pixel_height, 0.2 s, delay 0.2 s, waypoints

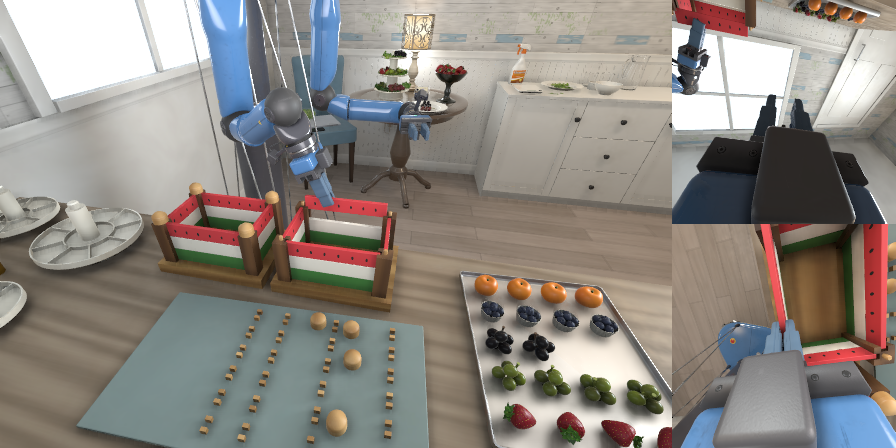R -23 383 652, 38 92 -9, -23 0 -97, 7. L 254 337 954, -2 0 -100, 100 0 -2, 24. Base. Camera 539, 0 57 82, 100 1 0

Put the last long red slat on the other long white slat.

R327204142500500500493 L420134202500501500500 B500500500
